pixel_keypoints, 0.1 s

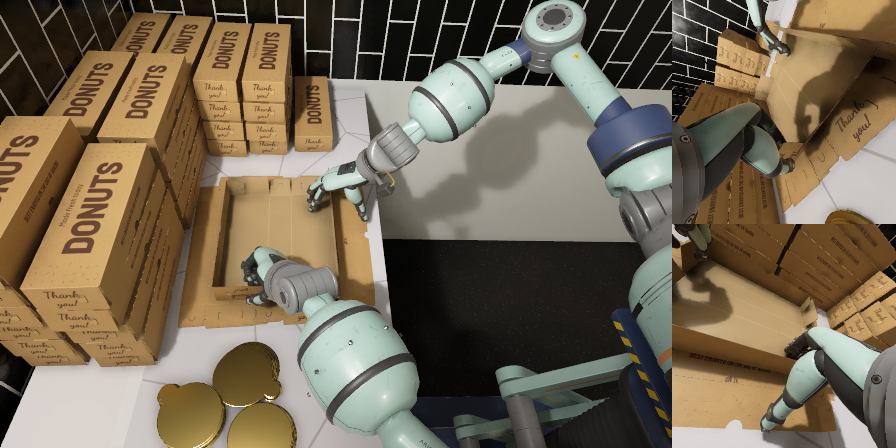R 5 -28 910, -1 65 76, -96 -21 16, 96, tips 15 -12 123, 21 106 124, 4 106 125, -13 107 122. L -150 120 749, -60 55 59, 8 77 -64, 9, tips 15 -31 124, 15 -66 125, 6 -44 74, -10 -40 66. Camera 701, 5 -64 -77

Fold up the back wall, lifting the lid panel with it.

R502423510527491507480478509t500500500m500491502 L451548501416606504417590499t500496500i500504500m500500501r500500499
